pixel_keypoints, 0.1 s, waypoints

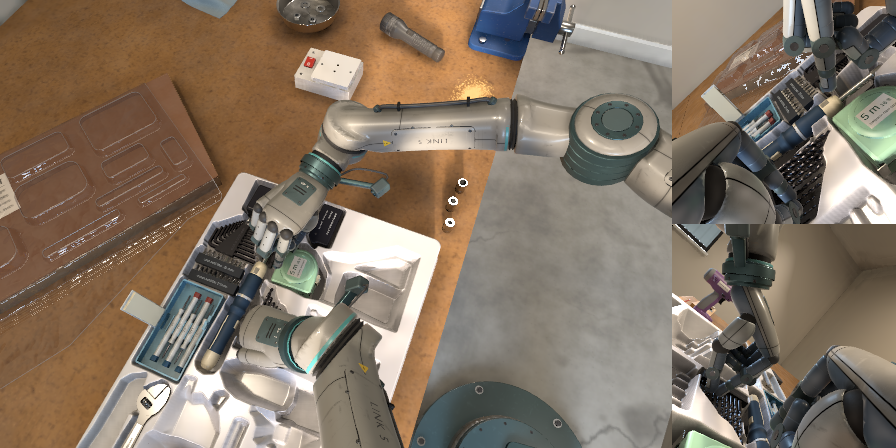R -88 56 665, -34 78 52, -48 33 -81, 0, tips 22 45 80, 18 50 119, 6 37 87, -8 32 78, -19 32 71. L -87 169 657, 2 44 90, 93 32 -17, 0, tips 16 -42 122, 17 -54 120, 6 -36 83, -9 -30 74, -18 -31 65. Camera 738, -2 -44 -90

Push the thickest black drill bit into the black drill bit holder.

R464458500t500500499i501499500m500500500r500500500l501500500 L428635495447670495435663495t499504500i499496501m500500502r500499503l500500504
